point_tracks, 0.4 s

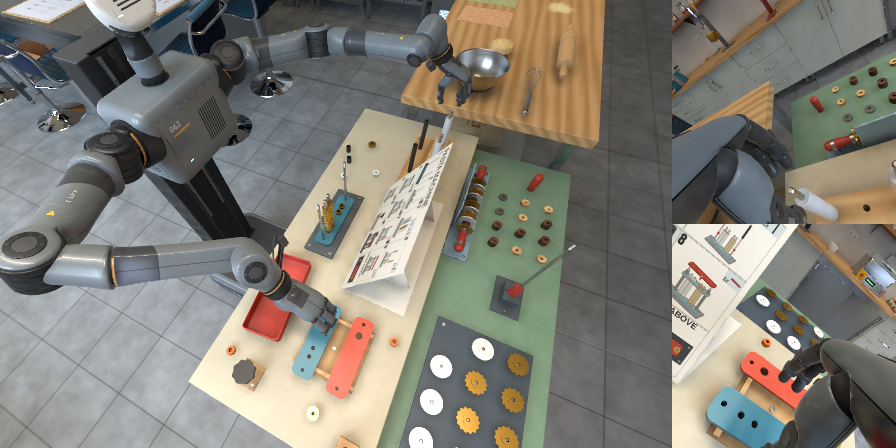R -54 209 729, 4 54 84, 89 36 -27, 70, tips 17 3 124, 28 90 125, 6 90 124, -16 90 121. L 371 -401 973, 5 54 84, -99 -6 9, 41, tips 17 -18 124, 26 -75 125, 6 -75 125, -15 -75 121. Base. Camera 857, -5 -53 -85
0: (306.5, 292.1, 0.628)
1: (296.7, 301.1, 0.741)
2: (329.2, 317.3, 0.717)
3: (0.017, 0.003, 0.124)
4: (0.028, 0.090, 0.125)
5: (0.006, 0.090, 0.124)
6: (-0.016, 0.090, 0.121)
10: (461.2, 62.4, 0.872)
11: (440.2, 98.9, 0.975)
12: (459.5, 99.3, 0.970)
13: (0.017, -0.018, 0.124)
14: (0.026, -0.075, 0.125)
15: (0.006, -0.075, 0.125)
16: (-0.015, -0.075, 0.121)
base: (0.000, 0.000, 0.000)

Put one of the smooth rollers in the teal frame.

0: (306.6, 292.3, 0.628)
1: (296.8, 301.3, 0.741)
2: (329.1, 317.5, 0.717)
3: (0.017, 0.004, 0.124)
6: (-0.017, 0.091, 0.121)
10: (461.8, 76.8, 0.926)
11: (441.7, 110.0, 1.029)
12: (459.9, 110.0, 1.026)
14: (0.027, -0.075, 0.125)
16: (-0.015, -0.076, 0.121)
